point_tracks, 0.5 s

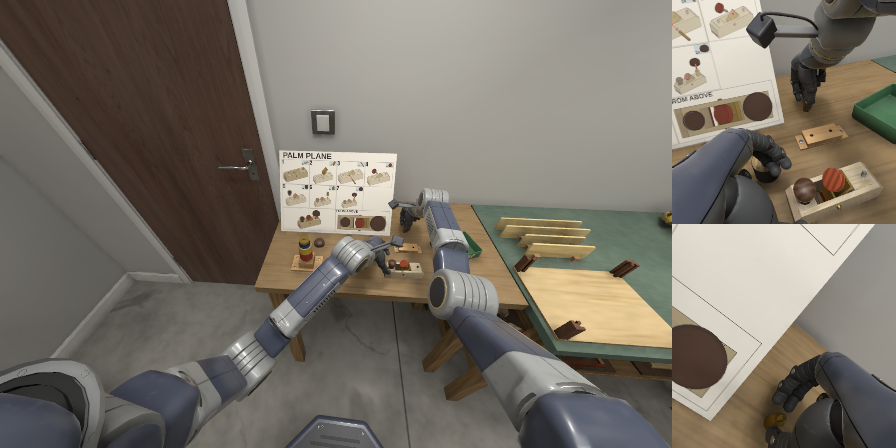R 266 8 860, 0 73 68, 6 -68 73, 21, tips 15 29 124, 24 65 125, 6 66 125, -10 40 66, -22 39 60. L 156 117 697, 52 63 58, -3 69 -72, 54, tips 15 -12 124, 24 -81 125, 7 -82 125, -10 -41 66, -21 -39 59. Base. Head 6 43. Camera 625, 0 -73 -69
0: (411.6, 200.0, 0.778)
1: (405.3, 228.8, 0.845)
2: (403.4, 221.4, 0.875)
3: (0.015, 0.029, 0.124)
4: (0.024, 0.065, 0.125)
5: (0.006, 0.066, 0.125)
6: (-0.010, 0.040, 0.066)
7: (-0.022, 0.039, 0.060)
10: (368.2, 237.8, 0.628)
11: (386.6, 270.6, 0.671)
12: (383.4, 251.2, 0.724)
13: (0.015, -0.012, 0.124)
14: (0.024, -0.081, 0.125)
15: (0.007, -0.082, 0.125)
16: (-0.010, -0.041, 0.066)
17: (-0.021, -0.039, 0.059)
base: (0.000, 0.000, 0.000)
head: (0.106, 0.751)

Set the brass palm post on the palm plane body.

0: (411.5, 200.9, 0.781)
1: (404.9, 228.5, 0.852)
2: (403.6, 223.0, 0.875)
3: (0.015, 0.033, 0.124)
4: (0.024, 0.059, 0.125)
5: (0.006, 0.059, 0.125)
7: (-0.021, 0.039, 0.060)
10: (368.2, 237.8, 0.628)
11: (386.6, 270.5, 0.671)
12: (383.4, 251.2, 0.724)
14: (0.023, -0.081, 0.125)
16: (-0.010, -0.041, 0.065)
head: (0.104, 0.751)
